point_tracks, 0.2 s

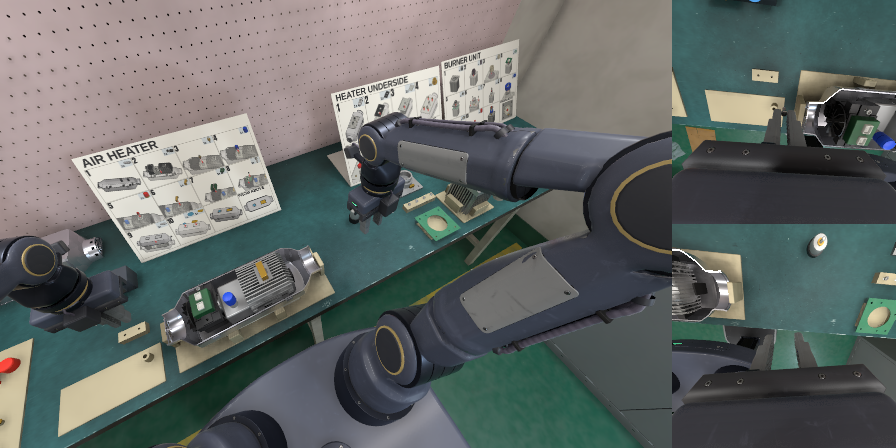R 79 -1 599, 0 60 80, 78 -50 37, 30. L -425 186 520, -1 60 80, 87 -39 30, 8. Base. Head -29 53. Camera 672, 0 -60 -80
0: (376.7, 184.8, 0.502)
1: (361.9, 228.1, 0.589)
2: (377.9, 217.2, 0.608)
10: (70.0, 294.2, 0.424)
11: (126.6, 314.0, 0.524)
12: (110.7, 321.1, 0.516)
base: (0.000, 0.000, 0.000)
head: (-0.507, 0.930)

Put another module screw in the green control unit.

0: (376.8, 184.8, 0.502)
1: (361.9, 228.1, 0.589)
2: (377.9, 217.2, 0.608)
10: (100.0, 290.2, 0.416)
11: (149.6, 312.2, 0.515)
12: (138.4, 317.3, 0.509)
